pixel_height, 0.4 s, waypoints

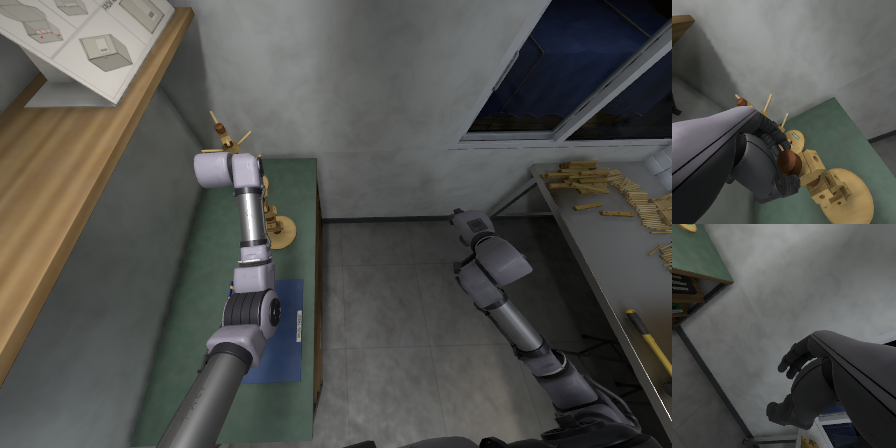R 372 614 281, 34 90 26, -27 -17 95, 43, tips 15 18 124, 23 76 125, 5 76 125, -11 40 66, -27 38 59. L -269 581 426, 1 100 0, 25 0 -97, 35, tips 15 -22 124, 23 -72 126, 5 -71 125, -12 -42 56, -28 -40 51. Base. Camera 964, 0 90 44, 100 0 0

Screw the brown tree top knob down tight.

R458230350500500500500t500500500i500500500r500501499l500500500 L250183383499398501493t500495500i499507499m500504501r500502511l500502509
